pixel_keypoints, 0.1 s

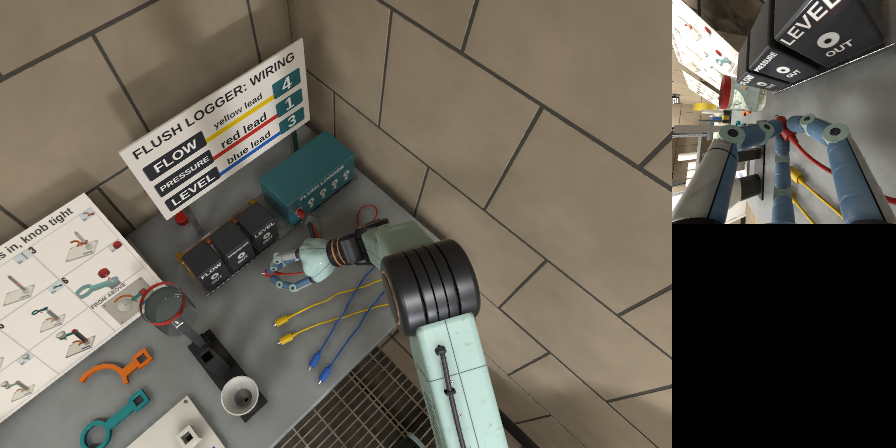R -136 107 994, -87 30 40, 50 49 71, 9, tips 0 -10 144, 14 5 146, -13 5 146. Base. Camera 995, -1 -48 -88

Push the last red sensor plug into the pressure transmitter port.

R478564483432568500436575491t500501499i490498496m510498496 B500500500
